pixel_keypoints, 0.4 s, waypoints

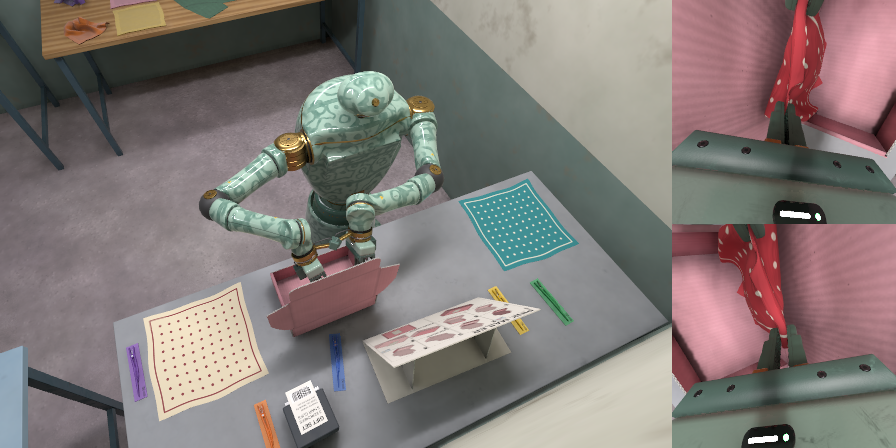R -37 190 1143, 35 79 51, 35 39 -85, 11. L 70 148 1174, 2 90 43, -34 -40 85, 2. Base. Camera 2039, 1 -55 -84

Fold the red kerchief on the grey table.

R470543482485587481487594488 L523512483521565482523569488 B500500500
